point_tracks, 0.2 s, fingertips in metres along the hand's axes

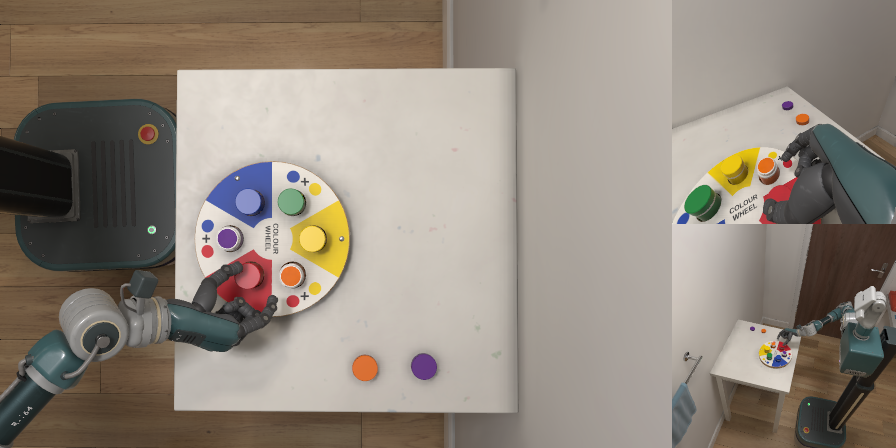R -116 88 973, 49 -50 71, 73 68 -2, 34, tips 15 13 124, 16 79 125, 6 44 72, -10 42 61, -22 40 56. Camera 1052, -3 -3 -100
0: (197.8, 339.2, 0.887)
1: (238.0, 272.8, 0.973)
2: (266.0, 299.1, 0.972)
3 thumb: (0.015, 0.013, 0.124)
4 index: (0.016, 0.079, 0.125)
5 middle: (0.006, 0.044, 0.072)
6 ring: (-0.010, 0.042, 0.061)
7 little: (-0.022, 0.040, 0.056)

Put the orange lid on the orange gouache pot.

0: (216.2, 355.3, 0.875)
1: (262.1, 290.9, 0.961)
2: (286.9, 321.3, 0.960)
4 index: (0.015, 0.081, 0.125)
5 middle: (0.006, 0.044, 0.074)
6 ring: (-0.010, 0.042, 0.063)
7 little: (-0.022, 0.040, 0.057)
